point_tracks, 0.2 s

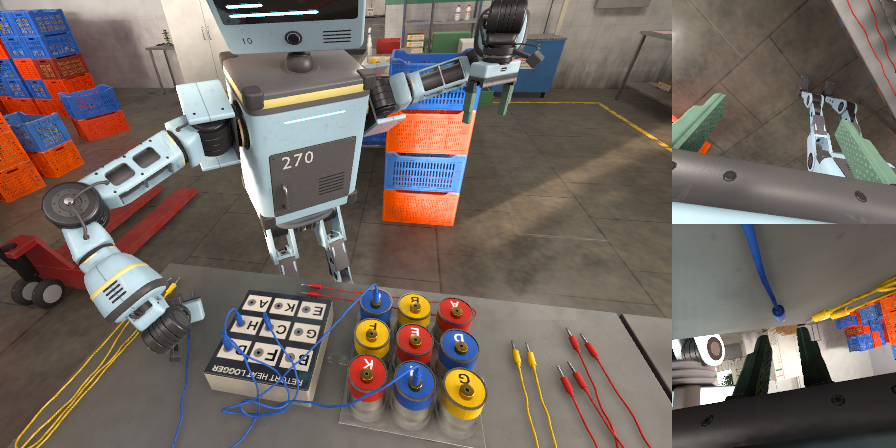R -400 212 874, -26 -3 97, -94 23 -24, 26. L 375 -277 826, 4 82 58, -89 29 -35, 110. Base. Camera 710, -4 -81 -58
0: (175.4, 316.2, 0.759)
1: (194.1, 299.9, 0.880)
2: (175.8, 305.0, 0.869)
10: (495.4, 60.5, 0.757)
11: (464.5, 117.7, 0.803)
12: (502.3, 108.6, 0.849)
base: (0.000, 0.000, 0.000)

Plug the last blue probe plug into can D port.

0: (176.2, 317.5, 0.762)
1: (194.8, 301.4, 0.884)
2: (176.5, 306.5, 0.872)
10: (495.3, 60.5, 0.757)
11: (464.5, 117.7, 0.803)
12: (502.3, 108.6, 0.849)
